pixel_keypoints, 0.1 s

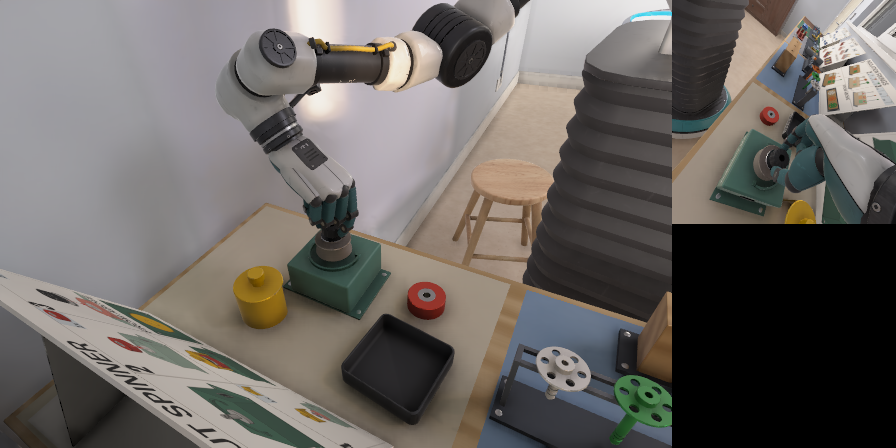R -6 2 597, 7 79 61, 80 32 -51, 14, tips 15 26 124, 15 66 125, 6 45 62, -10 42 56, -22 41 51. Base. Camera 486, -8 -79 -61

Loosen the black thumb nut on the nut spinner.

R487392500487492506503510493t500497500i500504500m500500500r500500500l500500500 B500500500
